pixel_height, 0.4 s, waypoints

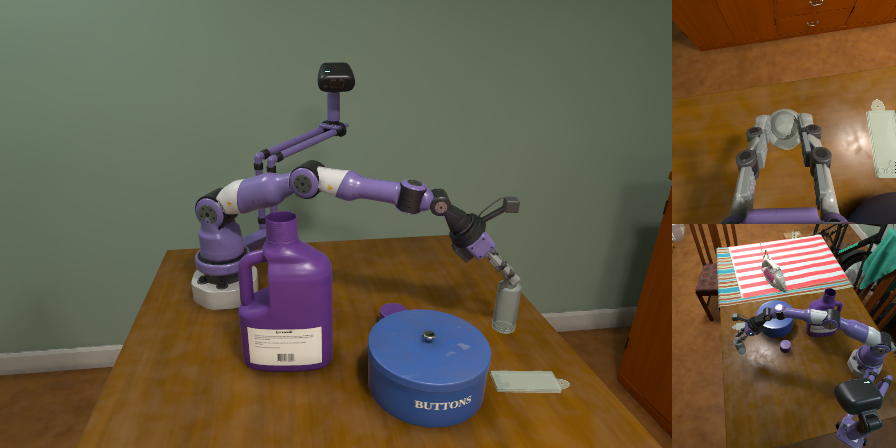R 333 452 818, 71 71 1, 1 0 -100, 26. Camera 579, 0 39 92, 100 0 0

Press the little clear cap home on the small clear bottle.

R507276118500500500490
